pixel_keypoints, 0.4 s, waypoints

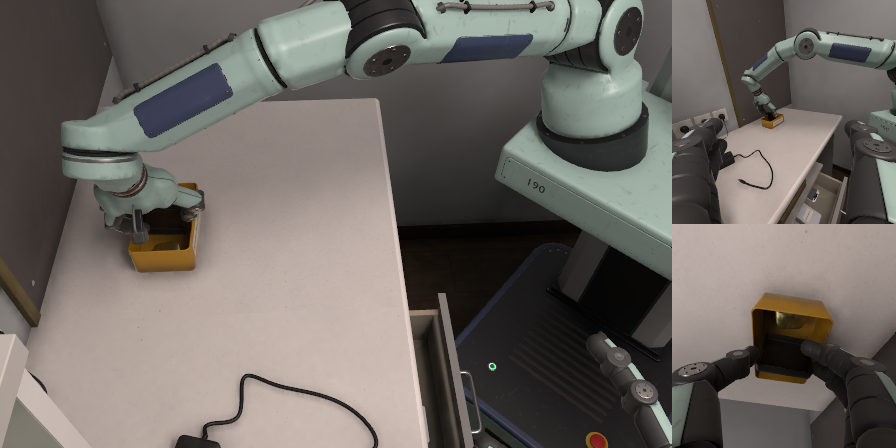R -286 -13 1035, 0 28 96, -99 12 -4, 60, tips 0 -43 176, 15 31 176, -15 48 178. L 214 177 628, -65 -54 53, 76 -48 44, 152, tips 0 92 177, 15 -91 178, -15 -91 178. Camera 883, 0 -63 -78

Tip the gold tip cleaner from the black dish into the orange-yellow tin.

R303414493343465489304472488t500512498i500500500m500481497 L824883500
